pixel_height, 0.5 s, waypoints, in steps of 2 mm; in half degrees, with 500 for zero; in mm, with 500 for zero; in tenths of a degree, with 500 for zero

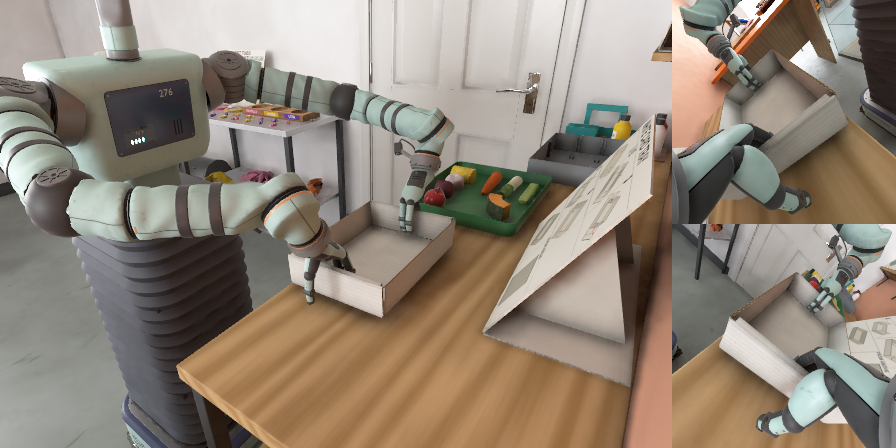R -36 418 576, -10 99 -9, 71 13 69, 47, tips 13 7 105, 17 66 105, 3 68 105. L 146 418 821, 5 99 11, 46 -12 88, 47, tips 12 -7 105, 17 -66 106, 3 -68 105. Base. Camera 1315, -2 45 89, 100 4 0

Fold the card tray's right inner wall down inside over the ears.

R347291441499502499484t500498500i500495500m502483496 L427222440500501499484t500501500i500510499m501516496 B500500500
